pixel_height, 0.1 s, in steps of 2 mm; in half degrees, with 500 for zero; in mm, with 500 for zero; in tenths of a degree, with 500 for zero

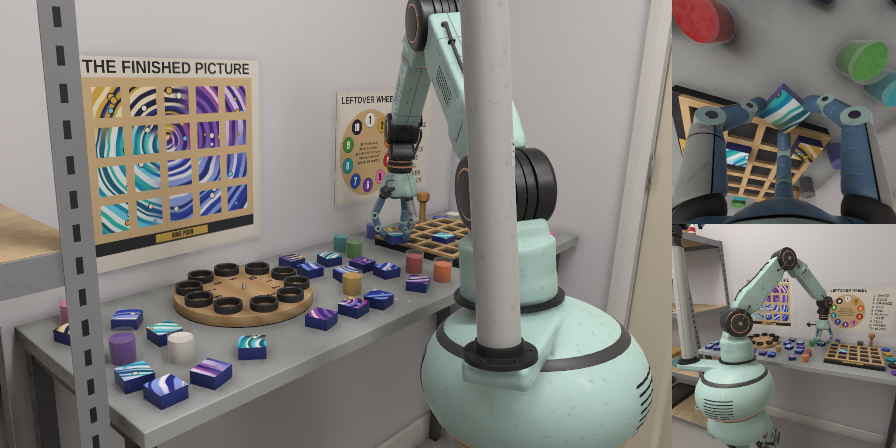R 158 384 1416, 0 100 -1, -57 1 82, 48, tips 0 -31 146, 29 16 146, -28 16 146. Base. Camera 1297, 1 25 97, 100 -2 0

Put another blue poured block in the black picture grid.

R399230456500456500485t500505499i492497498m508496498
